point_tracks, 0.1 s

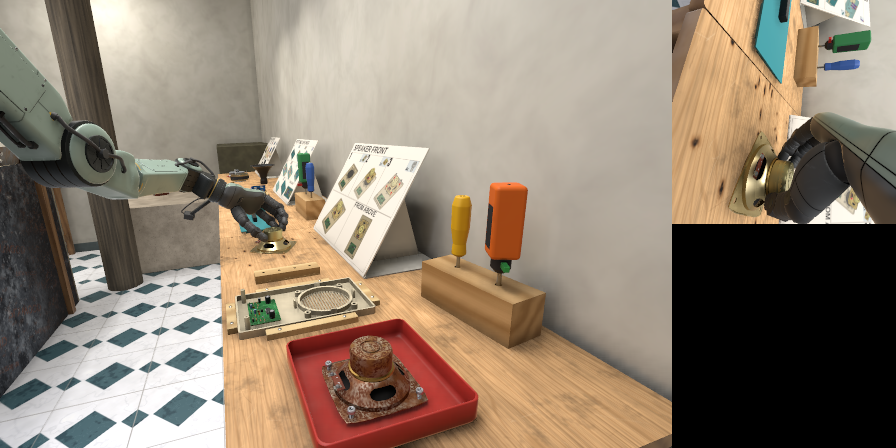R -179 23 970, 68 71 -17, 48 -25 84, 48, tips 20 22 149, 27 88 151, 5 90 150, -16 87 146. Base. Camera 310, -4 -97 -26
0: (242.0, 200.5, 0.991)
1: (261.6, 234.8, 0.941)
2: (277.4, 228.1, 0.999)
3: (0.020, 0.022, 0.149)
4: (0.027, 0.088, 0.151)
5: (0.005, 0.090, 0.150)
6: (-0.016, 0.087, 0.146)
base: (0.000, 0.000, 0.000)

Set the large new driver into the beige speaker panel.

0: (242.0, 200.6, 0.990)
1: (263.8, 234.0, 0.948)
2: (275.4, 229.1, 0.991)
3: (0.022, 0.051, 0.142)
4: (0.026, 0.072, 0.147)
5: (0.005, 0.079, 0.148)
6: (-0.016, 0.083, 0.146)
